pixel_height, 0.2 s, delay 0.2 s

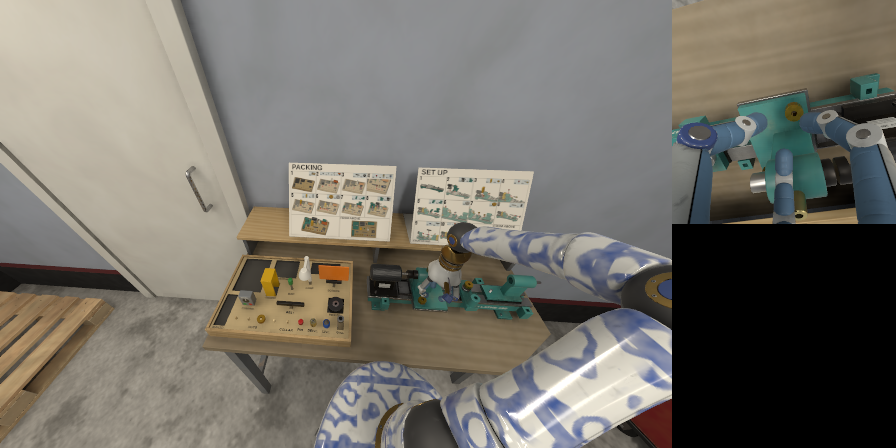R 312 640 386, 0 100 1, -69 0 73, 36, tips 0 -26 146, 22 13 146, -23 13 146. Base. Head 4 42. Camera 812, 0 67 74, 100 0 0

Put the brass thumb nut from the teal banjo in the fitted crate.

R464285178500484499501t500500500i500500500m499500501
